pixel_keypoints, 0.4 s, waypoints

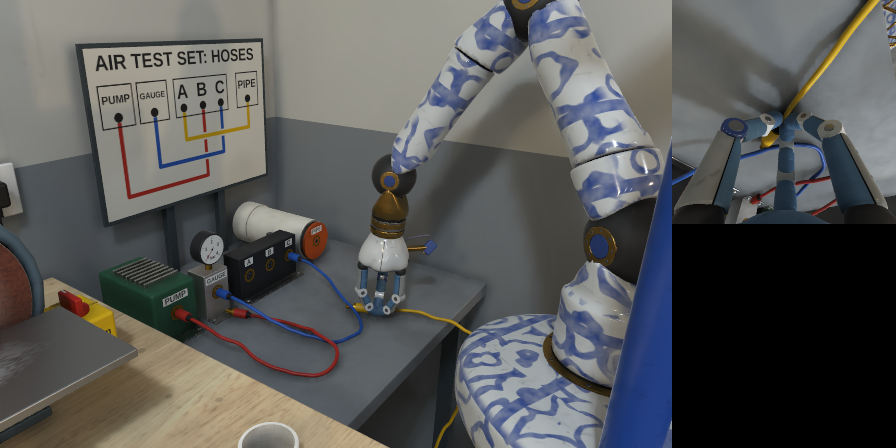R 76 152 978, -8 93 37, -19 35 -92, 1, tips 0 -11 146, 6 5 145, -2 5 146. Base. Camera 506, 1 -93 -36

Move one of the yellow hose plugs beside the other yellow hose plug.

R548532497544607519539635474t500536473i465478463m537475455
